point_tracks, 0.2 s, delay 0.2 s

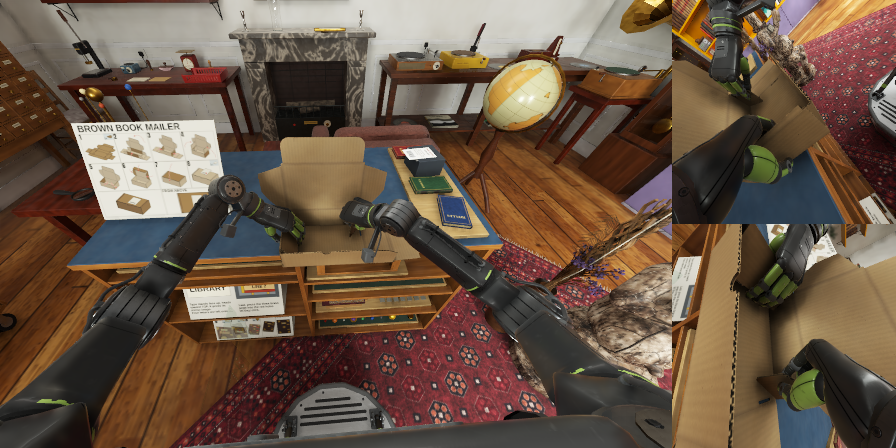R 54 4 686, 8 28 96, -85 -48 21, 0, tips 12 42 121, 16 53 126, 6 45 63, -10 43 56, -22 42 51. L -153 53 672, -1 63 78, -100 3 -4, 30, tips 15 -42 123, 21 -88 125, 4 -86 126, -12 -92 121, -27 -87 109. Base. Head -4 47. Camera 1393, 0 -68 -73
0: (352.3, 211.5, 0.571)
1: (355.4, 225.9, 0.684)
2: (349.7, 222.7, 0.688)
3: (0.012, 0.042, 0.121)
4: (0.016, 0.053, 0.126)
5: (0.006, 0.045, 0.063)
6: (-0.010, 0.043, 0.056)
7: (-0.022, 0.042, 0.051)
10: (276.3, 214.1, 0.578)
11: (275.4, 240.8, 0.671)
12: (292.3, 240.3, 0.673)
13: (0.015, -0.042, 0.123)
14: (0.021, -0.088, 0.125)
15: (0.004, -0.086, 0.126)
16: (-0.012, -0.092, 0.121)
17: (-0.027, -0.087, 0.109)
base: (0.000, 0.000, 0.000)
head: (-0.069, 0.819)

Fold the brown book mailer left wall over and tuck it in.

0: (351.8, 212.6, 0.574)
1: (355.0, 227.1, 0.686)
2: (349.3, 224.0, 0.690)
3: (0.018, 0.075, 0.102)
4: (0.026, 0.012, 0.098)
5: (0.006, 0.045, 0.062)
6: (-0.011, 0.043, 0.056)
7: (-0.021, 0.041, 0.052)
10: (275.4, 213.3, 0.575)
11: (277.8, 240.0, 0.668)
12: (289.8, 239.6, 0.669)
13: (0.018, -0.071, 0.108)
14: (0.021, -0.066, 0.124)
15: (0.004, -0.080, 0.124)
16: (-0.012, -0.087, 0.121)
